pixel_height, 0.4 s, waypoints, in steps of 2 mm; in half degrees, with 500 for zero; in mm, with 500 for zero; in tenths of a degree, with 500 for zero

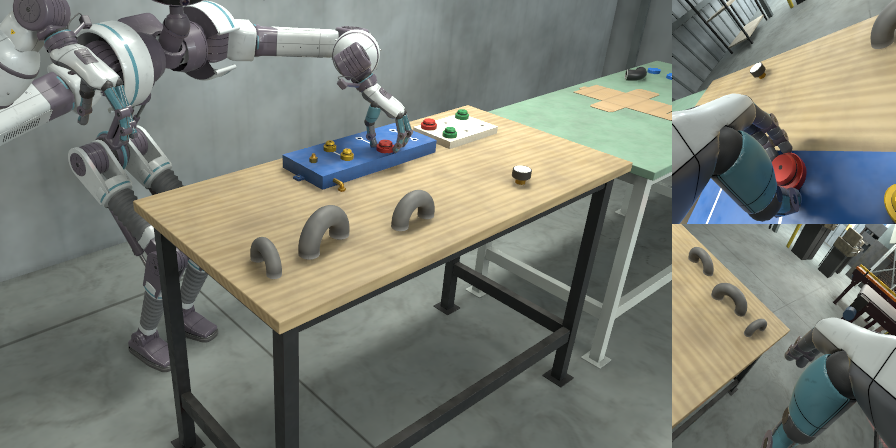R -474 511 1348, 0 100 0, 84 0 -54, 119, tips 21 -14 152, 30 130 154, 6 130 155. L 161 729 1824, 0 100 0, -95 -1 31, 47, tips 21 -23 153, 34 -91 155, 9 -91 155. Base. Camera 1640, 1 48 88, 100 -2 0

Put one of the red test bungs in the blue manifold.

R104124565 L387133468500500500509t500504500i500495500m500495500
